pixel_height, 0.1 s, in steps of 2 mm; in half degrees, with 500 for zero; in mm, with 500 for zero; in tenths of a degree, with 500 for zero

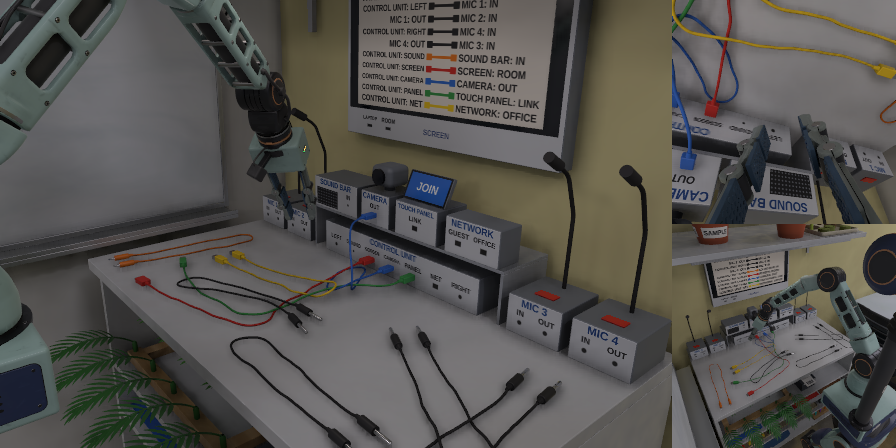R -76 347 1145, 19 88 44, -97 9 23, 36. Base. Camera 1309, 0 32 95, 100 0 0

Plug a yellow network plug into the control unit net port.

R283212474497475505500 B500500500
